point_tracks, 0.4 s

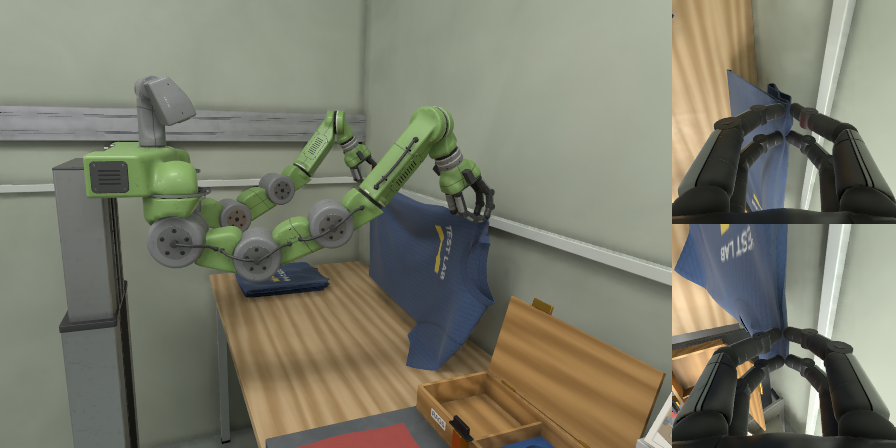R 340 -22 1091, 53 76 37, 78 -61 16, 0, tips 18 -9 145, 18 8 144, -18 8 145, -18 -8 144. L 132 -151 1648, 53 77 36, 78 -61 16, 3, tips 18 12 146, 18 -7 143, -18 -8 144, -18 10 145. Base. Camera 650, 2 -98 -22
0: (456.2, 173.0, 1.047)
1: (474.7, 216.1, 1.090)
2: (480.9, 211.0, 1.093)
3: (0.018, -0.009, 0.145)
4: (0.018, 0.008, 0.144)
5: (-0.018, 0.008, 0.145)
6: (-0.018, -0.008, 0.144)
10: (354.8, 153.5, 1.604)
11: (374.2, 179.2, 1.650)
12: (369.4, 182.9, 1.646)
13: (0.018, 0.012, 0.146)
14: (0.018, -0.007, 0.143)
15: (-0.018, -0.008, 0.144)
16: (-0.018, 0.010, 0.145)
base: (0.000, 0.000, 0.000)

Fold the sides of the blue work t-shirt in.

0: (458.8, 151.5, 1.037)
1: (480.9, 193.3, 1.081)
2: (486.7, 187.6, 1.084)
3: (0.018, 0.012, 0.133)
4: (0.018, -0.022, 0.126)
5: (-0.018, -0.022, 0.125)
6: (-0.018, 0.022, 0.125)
10: (355.7, 139.5, 1.595)
11: (377.2, 163.7, 1.641)
12: (373.2, 167.4, 1.639)
13: (0.019, -0.011, 0.133)
14: (0.018, 0.021, 0.127)
15: (-0.018, 0.020, 0.127)
16: (-0.018, -0.021, 0.126)
